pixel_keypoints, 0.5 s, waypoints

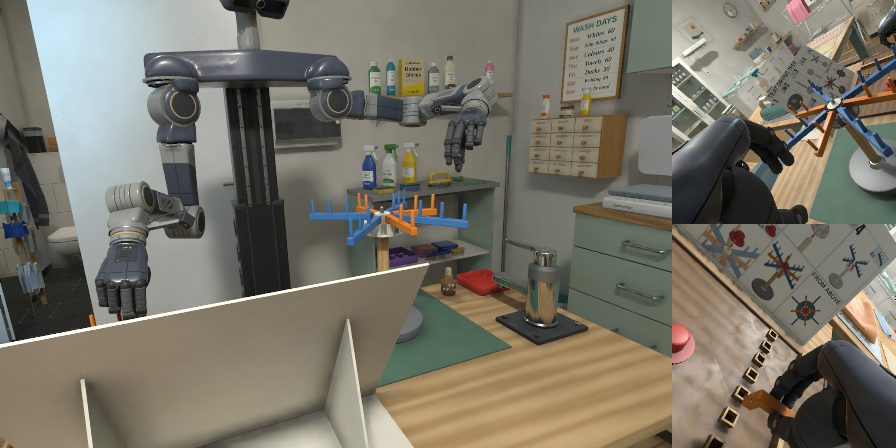R -352 173 680, -3 99 13, 36 13 -92, 7, tips 15 36 124, 24 58 125, 7 58 125, -10 40 60, -21 39 54. L 272 -139 872, -13 99 -7, 49 13 86, 40, tips 15 -19 125, 24 -74 125, 6 -74 125, -10 -40 66, -21 -39 59. Base. Camera 402, -5 -97 -23

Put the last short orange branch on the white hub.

R340468517347567501346569510t502520492i498490496m499491496r500502496l500501498 L624331499622412503615401497t501500500i500500500m499500501r500500499l500500500 B500500500
